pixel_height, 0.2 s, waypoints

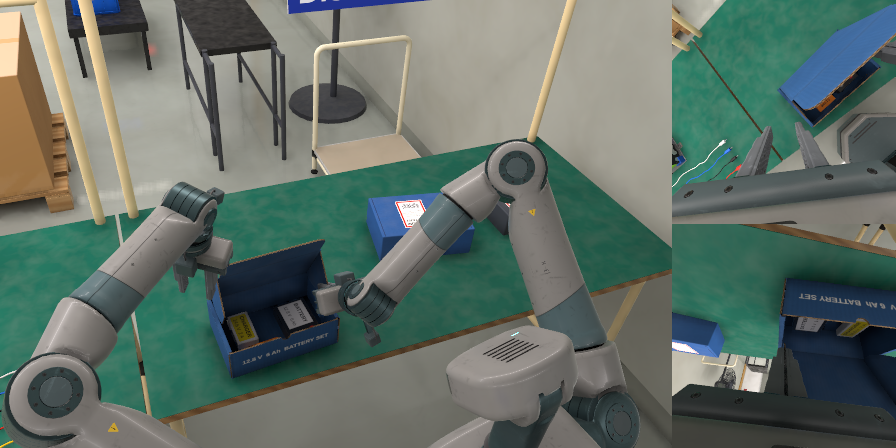R 14 942 913, -32 62 72, -92 -1 -40, 2. L -233 829 794, -10 96 26, 97 15 -17, 42. Base. Camera 1077, 3 64 77, 100 -4 0

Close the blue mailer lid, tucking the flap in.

R324287135501500500498 L192277264491523503503 B500500500
